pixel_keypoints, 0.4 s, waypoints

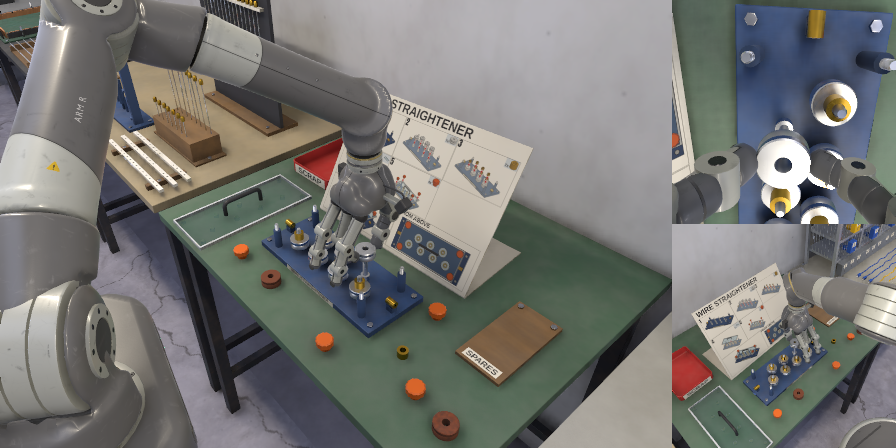R 54 41 993, 4 80 60, -78 40 -48, 33, tips 0 -30 175, 30 94 176, 0 27 178, -30 95 176. Base. Camera 725, -4 -80 -60

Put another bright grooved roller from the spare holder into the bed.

R527462510535533505520546513t500512496i500501500m500482494r500500500 B500500500
